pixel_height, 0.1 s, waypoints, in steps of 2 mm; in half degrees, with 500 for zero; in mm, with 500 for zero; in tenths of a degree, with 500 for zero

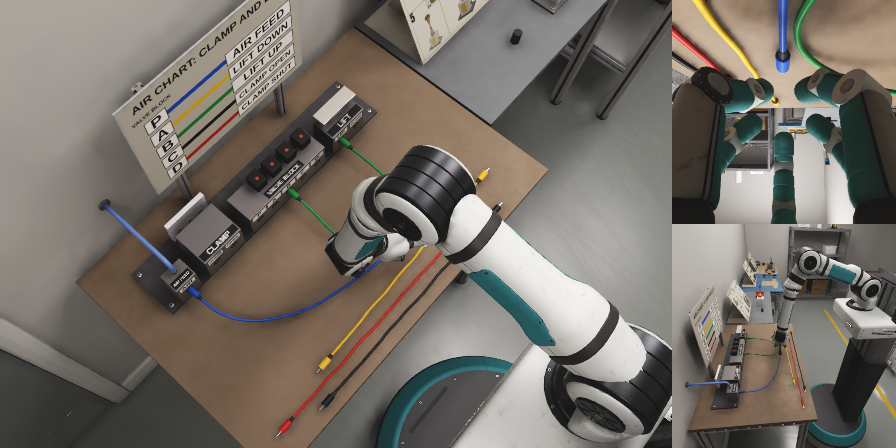R 157 1346 547, 52 70 49, 1 -58 82, 38, tips 0 -27 147, 26 -9 147, 16 22 147, -16 22 146, -25 -9 146. Base. Camera 2264, 0 93 38, 100 0 0

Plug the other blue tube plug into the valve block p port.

R410227444500500500501t500500500i500500500m500499500r500500500l500500500 B500500500
